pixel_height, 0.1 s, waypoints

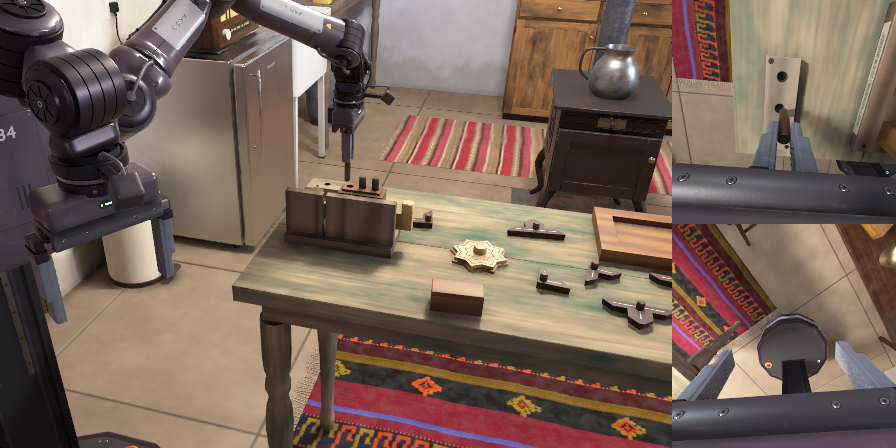R -229 376 539, 0 100 0, -72 0 -69, 110. L 34 552 1317, 0 100 0, -27 0 -96, 12. Base. Camera 660, 1 49 87, 100 -1 0

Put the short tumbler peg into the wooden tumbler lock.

R113284284500500500500 L347150125500499500488 B500500500
